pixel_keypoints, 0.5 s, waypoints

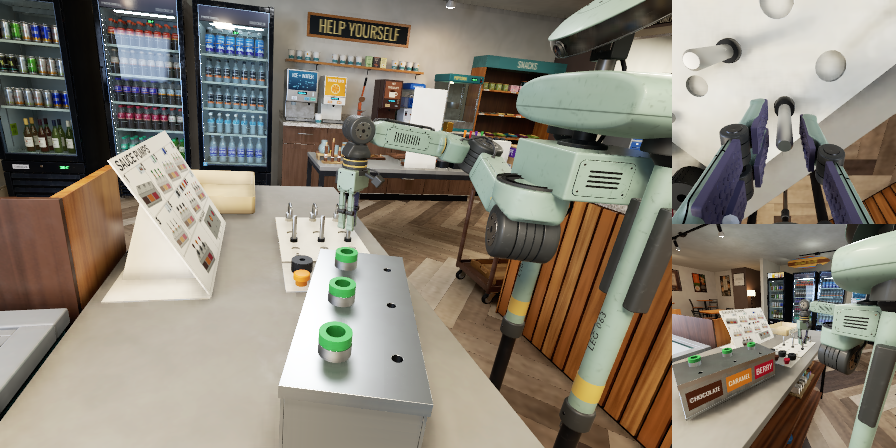R 37 -8 1014, -8 94 33, 52 -25 82, 26. Base. Camera 397, 8 -94 -34

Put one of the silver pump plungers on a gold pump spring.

R517434502510498513513496492 B500500500
